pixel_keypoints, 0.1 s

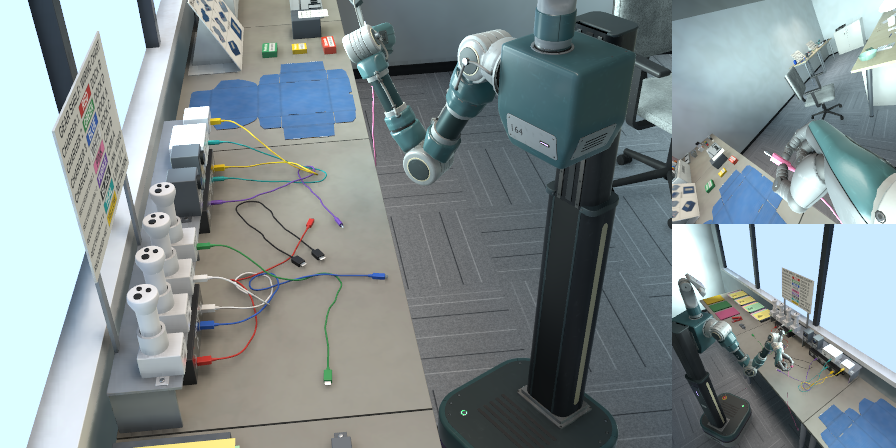R 81 -489 2086, -36 -13 92, 91 -28 32, 0, tips 18 35 106, 19 55 108, 6 45 63, -11 44 56, -22 42 51. Base. Camera 1168, -5 -82 -57

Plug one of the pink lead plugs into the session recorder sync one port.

R549212500529218501532217499t502516491i504483487m500500500r500500500l500500500 B502489499
